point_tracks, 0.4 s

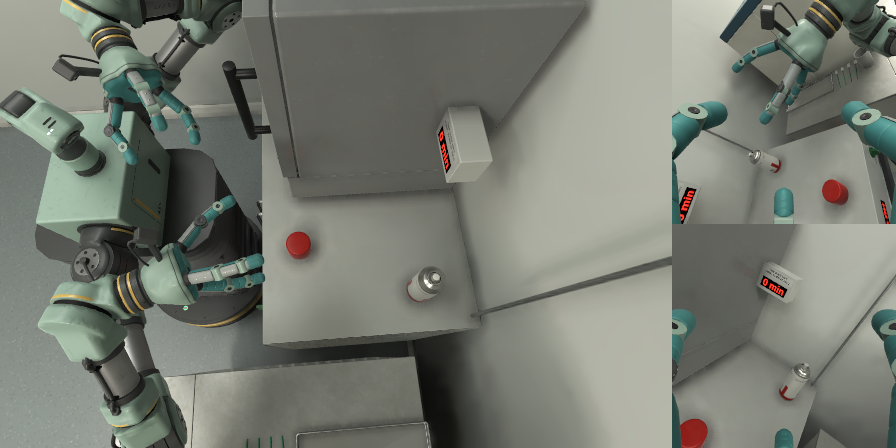R -142 37 556, 89 -36 29, 43 88 -21, 142, tips 0 -82 147, 71 41 147, -71 41 147. L -278 -136 563, 46 89 -1, -88 46 9, 100, tips 0 58 147, 50 -29 147, -50 -29 147. Camera 915, 2 -35 -94
0: (167.3, 277.6, 0.522)
1: (226.6, 202.1, 0.573)
2: (265.0, 294.0, 0.539)
3: (0.000, -0.082, 0.147)
4: (0.071, 0.041, 0.147)
5: (-0.071, 0.041, 0.147)
10: (126.8, 71.5, 0.564)
11: (129.8, 155.8, 0.569)
12: (192.7, 119.6, 0.558)
13: (0.000, 0.058, 0.147)
14: (0.050, -0.029, 0.147)
15: (-0.050, -0.029, 0.147)

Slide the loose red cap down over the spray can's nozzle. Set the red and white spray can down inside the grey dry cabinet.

0: (171.5, 279.2, 0.535)
1: (229.0, 205.4, 0.587)
2: (266.6, 295.2, 0.553)
10: (131.5, 78.0, 0.578)
11: (134.5, 160.3, 0.582)
12: (196.0, 125.1, 0.571)
15: (-0.051, -0.029, 0.147)
